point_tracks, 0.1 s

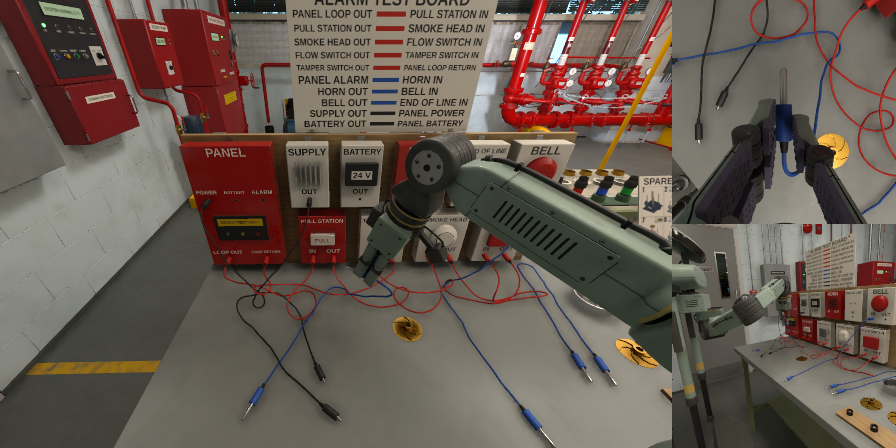R 63 87 521, -29 68 67, 59 -42 69, 13. Base. Camera 568, 0 -85 -53
0: (396.3, 226.7, 0.440)
1: (363.8, 273.9, 0.510)
2: (372.6, 264.5, 0.532)
base: (0.000, 0.000, 0.000)

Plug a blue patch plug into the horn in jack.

0: (412.2, 210.1, 0.454)
1: (383.4, 252.4, 0.539)
2: (390.9, 249.0, 0.548)
